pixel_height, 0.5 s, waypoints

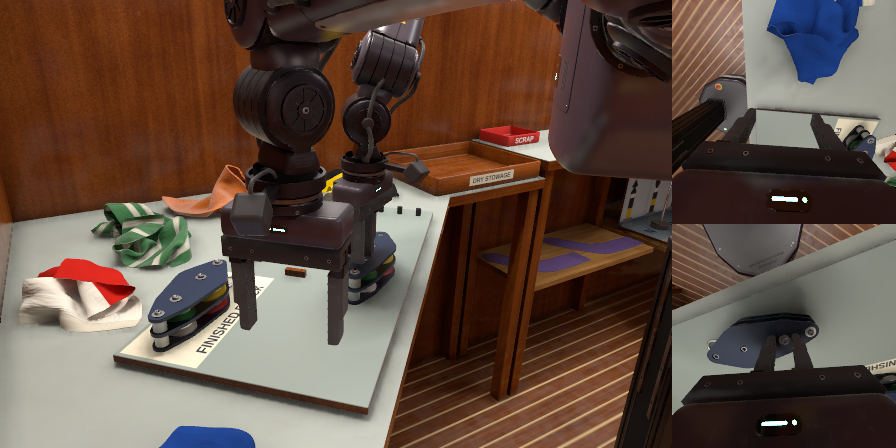R 42 334 720, 0 100 0, -51 0 -86, 22. L -43 270 420, 0 100 0, -96 0 28, 79. Base. Camera 416, 0 37 93, 100 0 0

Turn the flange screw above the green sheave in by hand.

R362250083499488500478 L290321147500500500500 B500500500
